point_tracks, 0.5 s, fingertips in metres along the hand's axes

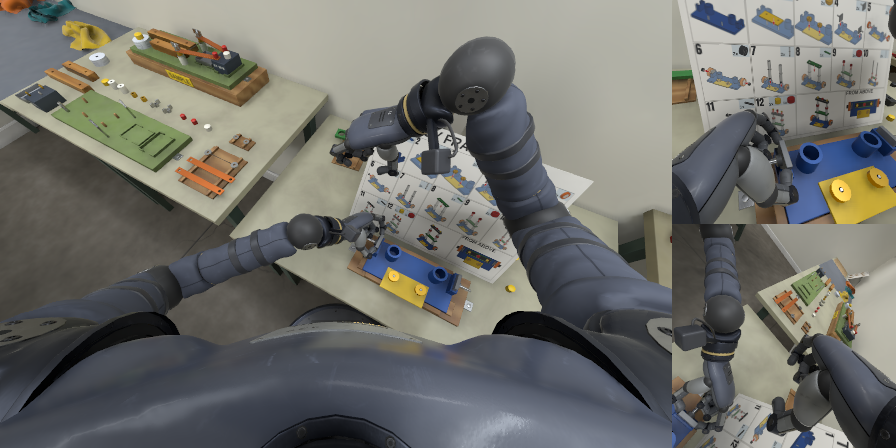R 53 -105 446, 2 36 93, -96 -25 12, 30, tips 16 15 107, 16 78 108, 6 43 74, -10 40 66, -22 39 59. L 113 51 597, 60 61 52, -47 79 -39, 22, tips 14 -21 107, 17 -72 107, 6 -45 63, -10 -43 56, -22 -41 51. Base. Head 0 63. Camera 613, 0 -45 -89
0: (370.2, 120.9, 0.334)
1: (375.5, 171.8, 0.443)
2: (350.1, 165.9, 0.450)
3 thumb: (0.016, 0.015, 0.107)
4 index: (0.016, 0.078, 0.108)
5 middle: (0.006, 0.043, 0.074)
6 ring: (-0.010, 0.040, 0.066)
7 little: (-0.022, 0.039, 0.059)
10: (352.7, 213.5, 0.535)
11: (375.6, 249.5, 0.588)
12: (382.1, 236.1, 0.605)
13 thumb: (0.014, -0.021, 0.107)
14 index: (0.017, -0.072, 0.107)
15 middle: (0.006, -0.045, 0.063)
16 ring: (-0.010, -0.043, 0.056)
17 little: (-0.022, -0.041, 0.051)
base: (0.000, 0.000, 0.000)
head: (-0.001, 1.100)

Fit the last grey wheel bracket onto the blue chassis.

0: (370.1, 120.9, 0.334)
1: (375.4, 171.8, 0.443)
2: (350.1, 165.9, 0.449)
7 little: (-0.021, 0.038, 0.059)
10: (352.5, 215.3, 0.541)
11: (376.4, 248.2, 0.598)
12: (380.5, 239.6, 0.608)
13 thumb: (0.015, -0.025, 0.105)
14 index: (0.018, -0.067, 0.106)
15 middle: (0.006, -0.045, 0.064)
17 little: (-0.021, -0.041, 0.052)
